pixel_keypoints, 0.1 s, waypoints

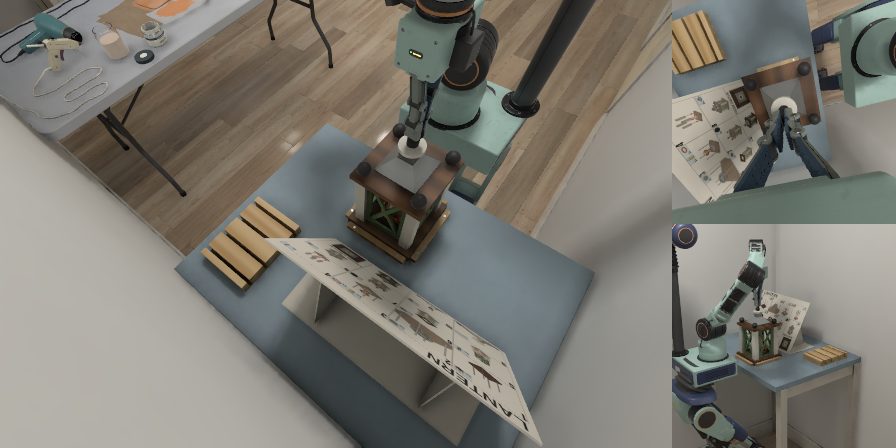R 131 -160 524, 6 46 88, 63 -70 33, 4. Base. Camera 698, -6 -46 -88

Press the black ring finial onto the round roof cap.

R593253507575359507582348504 B500500500
